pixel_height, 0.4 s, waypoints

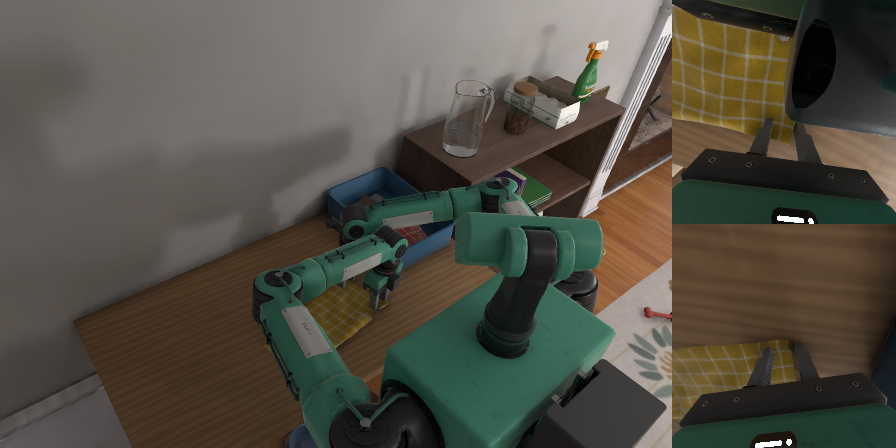R 75 1144 1063, -5 100 -5, 65 7 76, 33. L 161 1145 986, -4 100 -5, 65 6 76, 33. Base. Camera 1158, 3 66 75, 100 -4 0

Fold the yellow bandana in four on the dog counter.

R344280011499500501492 L376302010498500500489 B500500500
